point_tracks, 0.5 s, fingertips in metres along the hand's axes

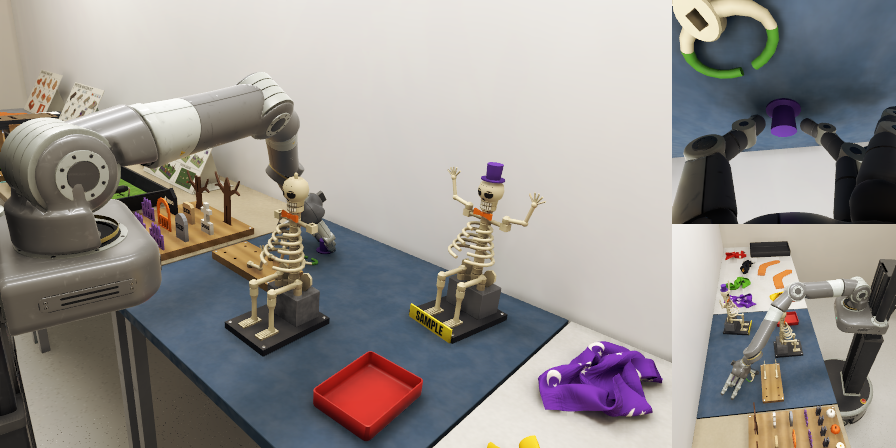R -36 51 1511, 37 71 60, -51 -38 77, 47, tips 0 -38 175, 30 124 158, 0 33 177, -30 121 160. Base. Camera 636, 5 -93 -37
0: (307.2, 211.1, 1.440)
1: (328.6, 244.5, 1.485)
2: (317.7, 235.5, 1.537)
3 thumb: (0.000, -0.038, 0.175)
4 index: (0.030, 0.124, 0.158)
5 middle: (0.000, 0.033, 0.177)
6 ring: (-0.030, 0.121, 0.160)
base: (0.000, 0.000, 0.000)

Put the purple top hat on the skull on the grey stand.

0: (307.1, 212.0, 1.441)
1: (328.4, 245.3, 1.487)
2: (317.7, 236.4, 1.538)
3 thumb: (0.000, -0.034, 0.176)
4 index: (0.030, 0.123, 0.158)
5 middle: (0.000, 0.031, 0.178)
6 ring: (-0.030, 0.124, 0.157)
